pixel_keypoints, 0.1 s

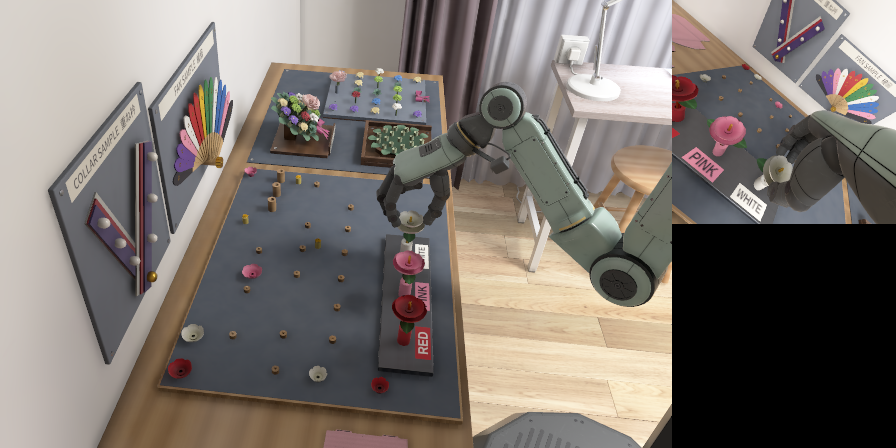R 142 -15 1116, -6 78 63, -100 -6 -3, 41, tips 19 25 148, 31 85 150, 8 85 149, -14 51 68. Base. Camera 809, 4 -78 -63

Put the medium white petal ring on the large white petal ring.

R583407500586488500562485500t500502500i500499500m500499500r500500500 B500500500
